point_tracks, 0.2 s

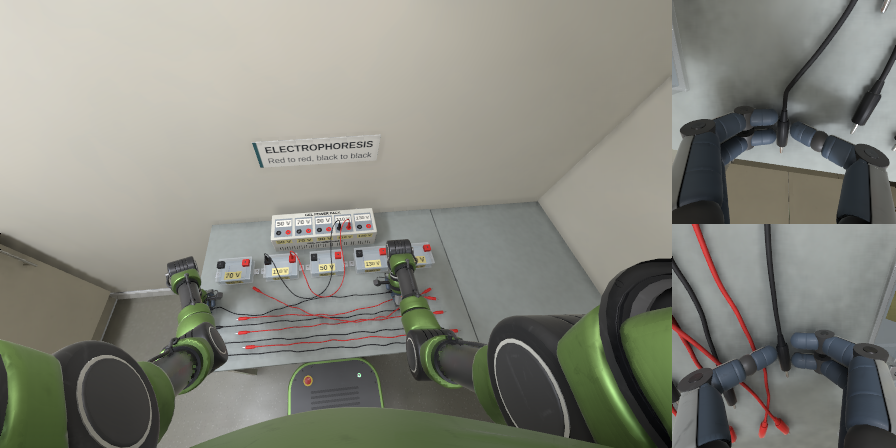R 218 266 987, 0 53 85, -13 -84 53, 13, tips 0 -15 128, 12 15 130, -12 14 130. L -472 324 950, -1 53 85, 18 83 -52, 12, tips 0 14 127, 12 -14 130, -12 -14 130. Base. Camera 1791, 0 -55 -84
0: (396.8, 280.5, 0.886)
1: (391.6, 295.0, 0.979)
2: (389.5, 286.8, 0.996)
3: (0.000, -0.015, 0.128)
4: (0.012, 0.015, 0.130)
5: (-0.012, 0.014, 0.130)
10: (195.2, 300.1, 0.849)
11: (209.6, 313.1, 0.942)
12: (210.3, 304.6, 0.959)
13: (0.000, 0.014, 0.127)
14: (0.012, -0.014, 0.130)
15: (-0.012, -0.014, 0.130)
base: (0.000, 0.000, 0.000)

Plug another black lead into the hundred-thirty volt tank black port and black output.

0: (396.3, 281.1, 0.892)
1: (391.1, 295.0, 0.986)
2: (389.2, 287.5, 1.002)
3: (0.000, -0.013, 0.130)
4: (0.012, 0.011, 0.130)
5: (-0.012, 0.010, 0.130)
10: (196.2, 300.3, 0.855)
11: (210.5, 313.0, 0.949)
12: (211.1, 305.0, 0.964)
13: (0.000, 0.013, 0.129)
14: (0.012, -0.010, 0.130)
15: (-0.012, -0.010, 0.130)
